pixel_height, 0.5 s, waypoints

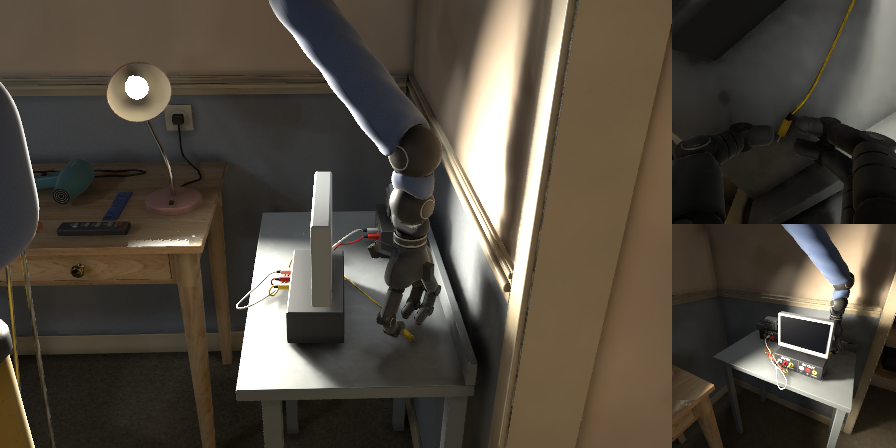R 135 756 1040, 1 100 3, 63 -3 78, 23, tips 0 -23 159, 15 22 160, -15 23 160. Base. Camera 787, 0 46 89, 100 0 0

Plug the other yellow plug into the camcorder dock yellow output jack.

R401333001500500500501i500500500m500500500 B500500500
